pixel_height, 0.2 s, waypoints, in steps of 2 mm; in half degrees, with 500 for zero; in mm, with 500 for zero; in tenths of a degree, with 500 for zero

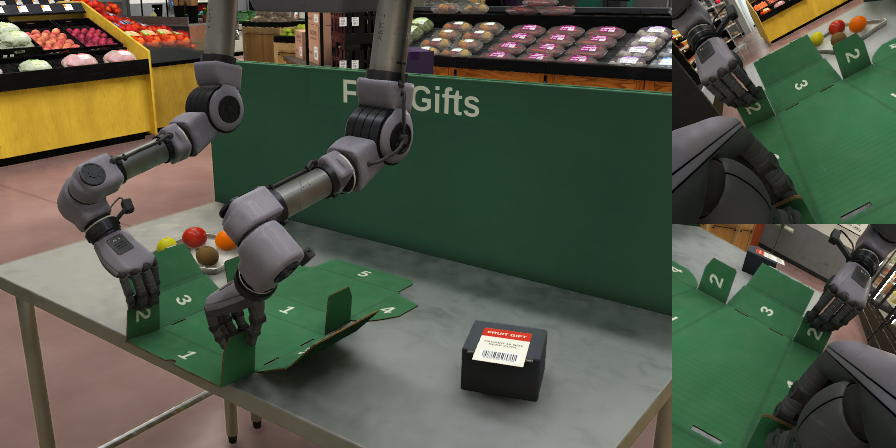R -352 551 1274, 16 98 10, 75 -6 -66, 0, tips 15 38 124, 21 50 125, 5 51 125, -11 51 123, -29 52 109. L -156 551 1112, 7 98 18, 78 5 -62, 0, tips 15 -37 123, 21 -49 123, 5 -50 125, -11 -51 121, -29 -51 110. Base. Camera 1423, -1 31 95, 100 2 0

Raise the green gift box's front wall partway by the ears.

R156297434484502513500t505532484i499483492m500494497r501493497l498498499 L252334434483498513500t504471486i499511494m500511494r500506497l500505498 B500500500
